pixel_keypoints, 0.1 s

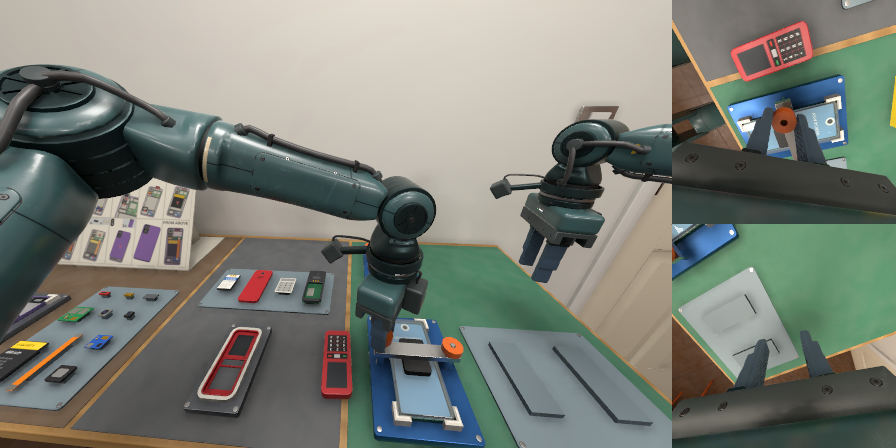R 355 76 401, 0 91 42, 29 -40 87, 41. L 73 169 347, 0 91 42, 55 -35 76, 28. Base. Camera 1207, 0 -90 -43

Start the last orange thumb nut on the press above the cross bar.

L554570503549656475543671533
